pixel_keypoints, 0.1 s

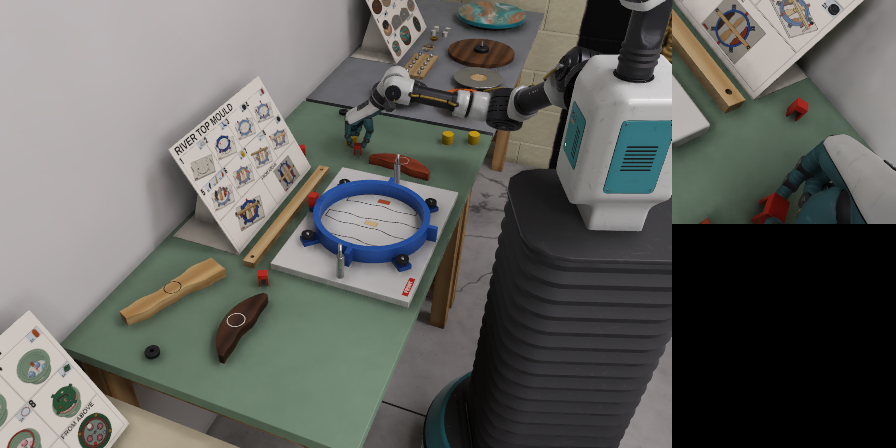R 66 -240 1824, 1 79 61, -100 -2 5, 7, tips 15 32 124, 16 63 125, 6 44 72, -10 40 64, -21 39 57. Base. Camera 970, -1 -79 -61

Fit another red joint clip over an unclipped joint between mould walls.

R521314492524368492518369492t502519494i503481493m500500497r500500497l501501497 B500500500
